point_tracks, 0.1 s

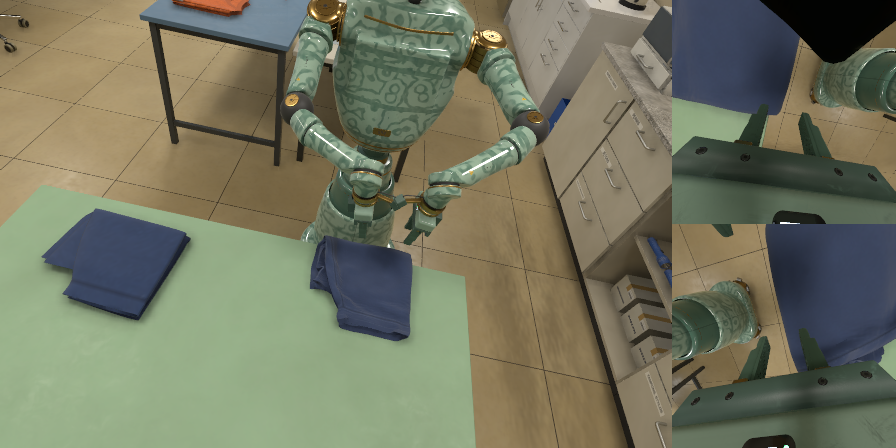R 78 9 1169, 1 63 78, -15 77 -62, 42. L 204 26 1156, -28 57 78, 16 -77 62, 44. Base. Camera 1756, 14 -66 -74
0: (364.5, 197.6, 1.076)
1: (363.8, 217.9, 1.188)
2: (361.5, 234.8, 1.150)
10: (427.1, 206.9, 1.063)
11: (408.4, 223.7, 1.176)
12: (407.3, 241.5, 1.136)
base: (0.000, 0.000, 0.000)

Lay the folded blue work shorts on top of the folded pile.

0: (362.1, 191.2, 1.095)
1: (360.9, 215.8, 1.202)
2: (358.8, 232.5, 1.152)
10: (424.6, 201.2, 1.084)
11: (406.2, 222.9, 1.191)
12: (405.9, 239.7, 1.142)
